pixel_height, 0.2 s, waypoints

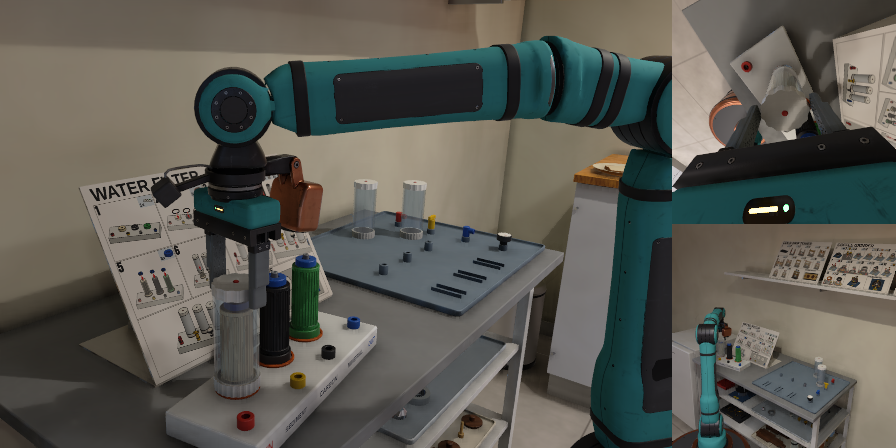R -113 285 668, 0 100 0, -73 0 68, 68. Camera 461, 1 28 96, 100 -4 0

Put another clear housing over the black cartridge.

R235287176500501500500
